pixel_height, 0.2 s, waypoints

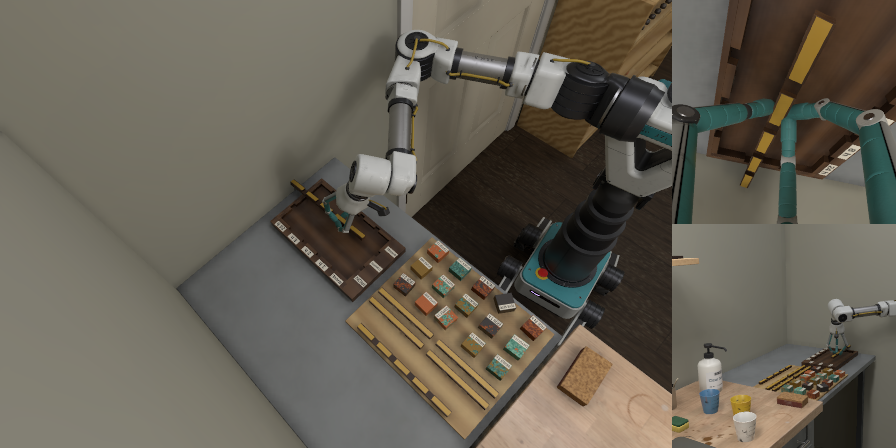R -116 1099 636, -33 93 17, -79 -17 -59, 8, tips 0 -16 199, 7 6 197, -2 6 196. Base. Camera 1145, -10 87 49, 99 11 0

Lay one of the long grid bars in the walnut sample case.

R337219039501501500492t501518494i486490493m504484495 B500500500
